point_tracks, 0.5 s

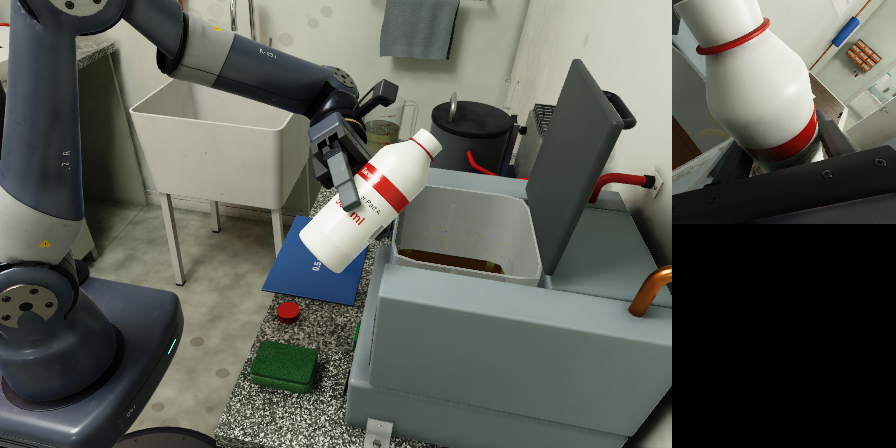R 34 -11 541, 20 77 -61, -51 -44 -74, 65. Camera 646, 3 -80 -60
0: (342.8, 144.0, 0.614)
1: (380.9, 229.6, 0.572)
2: (346.7, 195.7, 0.510)

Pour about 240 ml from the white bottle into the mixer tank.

0: (275.8, 150.4, 0.656)
1: (325.9, 222.8, 0.631)
2: (287.6, 214.4, 0.573)
